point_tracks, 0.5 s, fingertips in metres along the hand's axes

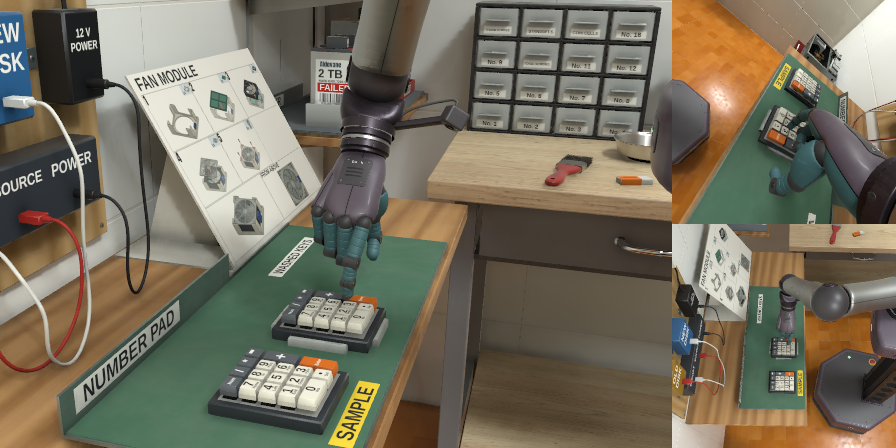R 33 54 868, 3 90 44, -34 43 -84, 45, tips 16 12 116, 13 101 121, 7 43 74, -10 41 65, -21 39 59. Base. Camera 398, 1 -95 -33
0: (361.1, 175.6, 0.815)
1: (370.4, 255.5, 0.895)
2: (353.6, 281.6, 0.841)
3 thumb: (0.016, 0.012, 0.116)
4 index: (0.013, 0.101, 0.121)
5 middle: (0.007, 0.043, 0.074)
6 ring: (-0.010, 0.041, 0.065)
7 little: (-0.021, 0.039, 0.059)
base: (0.000, 0.000, 0.000)

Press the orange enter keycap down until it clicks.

0: (368.6, 94.9, 0.801)
1: (380.6, 179.2, 0.893)
2: (357.3, 209.9, 0.817)
3 thumb: (0.015, -0.013, 0.123)
4 index: (0.015, 0.106, 0.123)
6 ring: (-0.010, 0.040, 0.067)
7 little: (-0.022, 0.039, 0.059)
base: (0.000, 0.000, 0.001)
